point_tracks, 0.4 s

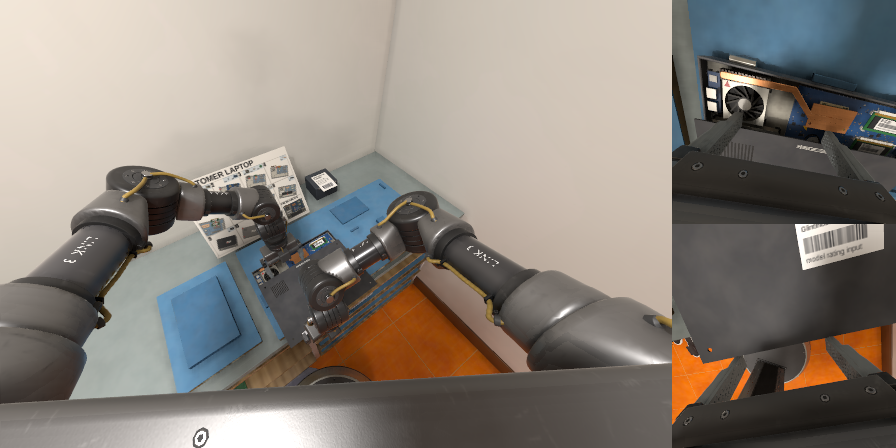R -31 304 663, -7 55 83, 81 -46 36, 110. L -174 146 790, 7 69 72, 81 -46 36, 110. Base. Camera 1592, 0 -62 -78
0: (325.8, 317.8, 0.563)
1: (305.6, 339.8, 0.640)
2: (342.0, 312.4, 0.687)
10: (276.9, 243.0, 0.704)
11: (301.7, 255.0, 0.814)
12: (268.8, 274.4, 0.766)
base: (0.000, 0.000, 0.000)

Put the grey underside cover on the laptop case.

0: (327.9, 322.5, 0.560)
1: (307.2, 343.3, 0.638)
2: (343.6, 315.5, 0.684)
10: (280.0, 248.2, 0.700)
11: (305.0, 260.2, 0.807)
12: (272.0, 279.9, 0.761)
